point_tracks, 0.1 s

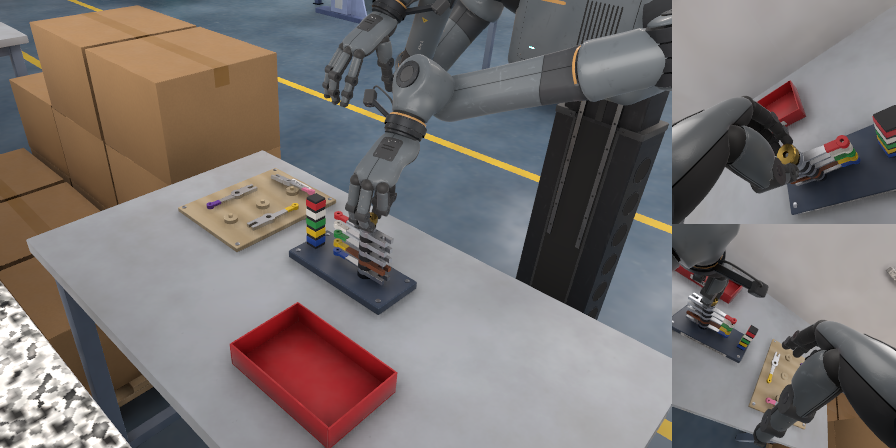R 55 -245 1048, -2 84 55, -79 32 -52, 96, tips 17 -13 122, 29 106 123, 6 107 125, -18 107 121. L 54 -13 910, -3 84 55, 56 -44 70, 21, tips 16 -27 123, 25 -67 124, 6 -64 124, -13 -42 57. Base. Camera 619, 2 -84 -55
0: (367.8, 23.4, 0.982)
1: (387.9, 84.2, 1.078)
2: (339.7, 96.7, 1.018)
3: (0.017, -0.013, 0.122)
4: (0.029, 0.106, 0.123)
5: (0.006, 0.107, 0.125)
6: (-0.018, 0.107, 0.121)
10: (373.7, 147.3, 0.844)
11: (375.4, 209.7, 0.925)
12: (362.1, 220.9, 0.895)
13: (0.016, -0.027, 0.123)
14: (0.025, -0.067, 0.124)
15: (0.006, -0.064, 0.124)
16: (-0.013, -0.042, 0.057)
base: (0.000, 0.000, 0.000)

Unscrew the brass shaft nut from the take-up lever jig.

0: (367.4, 24.2, 0.983)
1: (387.6, 84.9, 1.079)
2: (339.5, 97.4, 1.019)
10: (372.1, 146.3, 0.845)
11: (368.0, 210.6, 0.920)
12: (367.2, 219.2, 0.898)
13: (0.019, -0.043, 0.119)
14: (0.024, -0.061, 0.123)
15: (0.006, -0.057, 0.122)
